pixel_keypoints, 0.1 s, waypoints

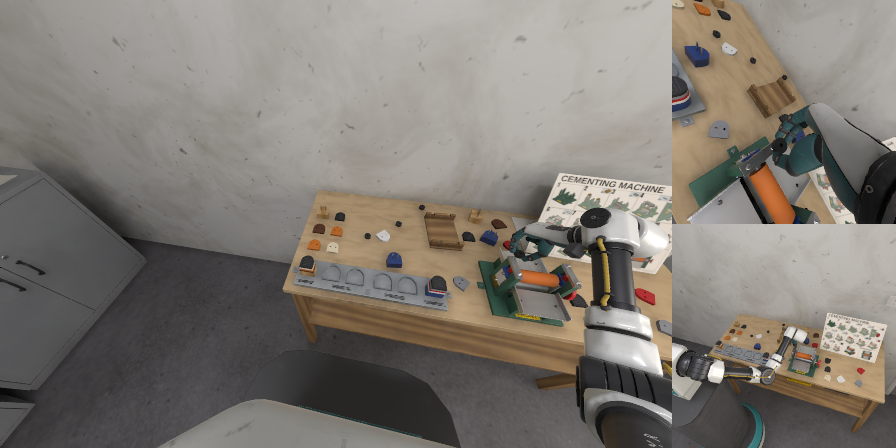R 542 84 657, 0 66 75, -34 -70 62, 17, tips 15 29 124, 24 62 125, 6 61 125, -10 43 56, -22 42 51. Base. Camera 727, 0 -66 -75

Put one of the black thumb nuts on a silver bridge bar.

R709503512685547518678538504t502513497i498491497m500497498r500500500l500500500 B500500499
